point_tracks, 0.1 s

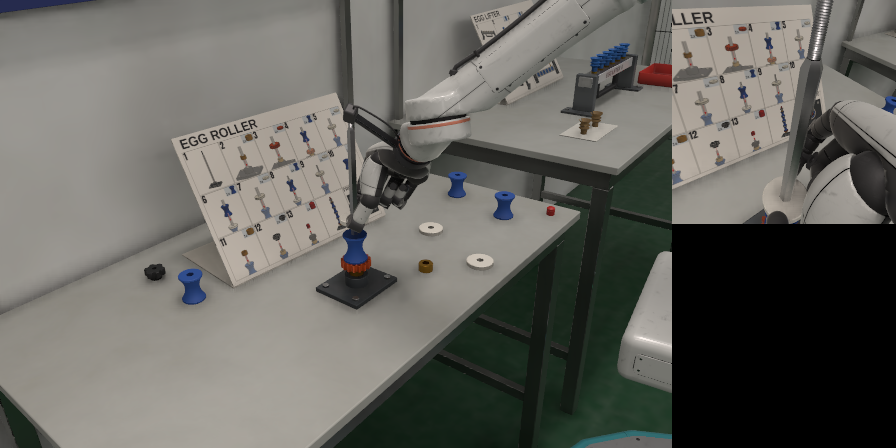R 28 -10 1088, -43 80 43, 10 -43 90, 27, tips 23 32 155, 24 97 157, 9 64 89, -14 62 80, -31 59 72. Base. Camera 617, -5 -89 -44
0: (381.7, 160.7, 1.037)
1: (349.5, 223.3, 1.067)
2: (351.5, 212.1, 1.109)
3: (0.023, 0.032, 0.155)
4: (0.024, 0.097, 0.157)
5: (0.009, 0.064, 0.089)
6: (-0.014, 0.062, 0.080)
7: (-0.031, 0.059, 0.072)
base: (0.000, 0.000, 0.000)

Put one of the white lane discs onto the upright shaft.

0: (381.9, 171.4, 1.046)
1: (350.2, 231.2, 1.083)
2: (351.6, 223.5, 1.111)
3: (0.023, 0.041, 0.153)
4: (0.025, 0.089, 0.154)
6: (-0.014, 0.062, 0.079)
